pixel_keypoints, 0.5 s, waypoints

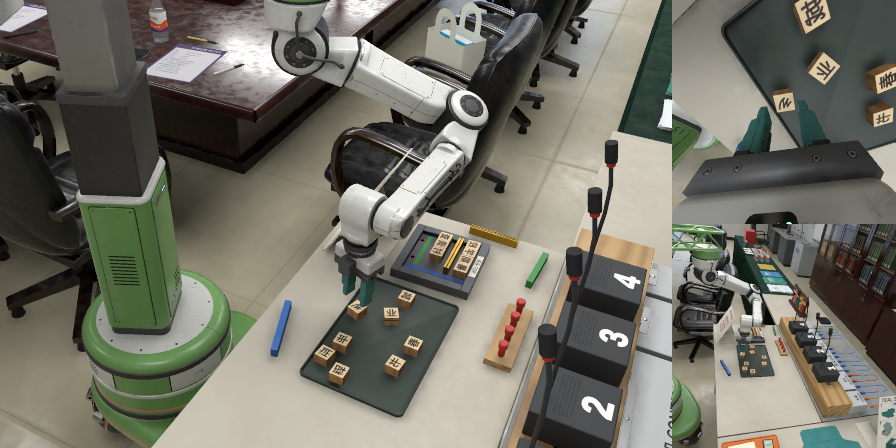R 45 145 1422, -2 79 61, 70 45 -55, 39. Base. Camera 1042, 3 -80 -61

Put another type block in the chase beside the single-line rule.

R523539503510594503531616503 B500500500
